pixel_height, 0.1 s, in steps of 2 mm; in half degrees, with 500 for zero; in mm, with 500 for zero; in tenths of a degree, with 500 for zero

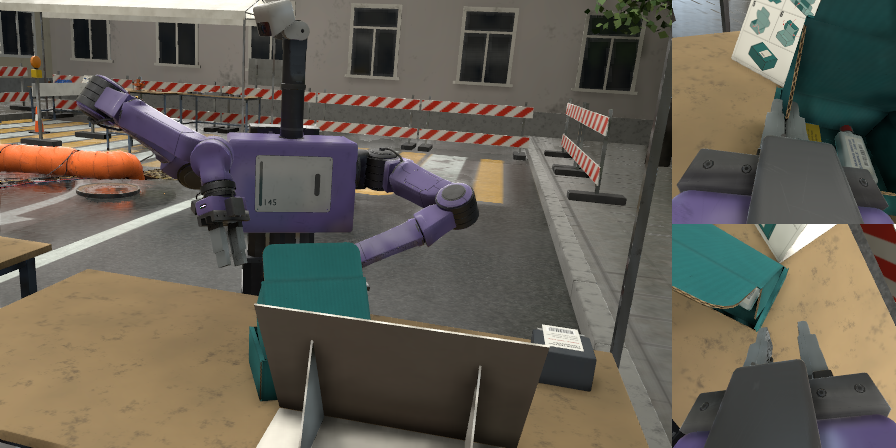R -183 369 1102, 26 89 -38, -60 -16 -79, 33. L 76 492 1147, 29 18 -94, -95 -2 -30, 6. Base. Camera 1388, 1 25 97, 100 -6 0

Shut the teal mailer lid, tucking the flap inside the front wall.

R234245528511463518540 L358315447500500500494 B500500500
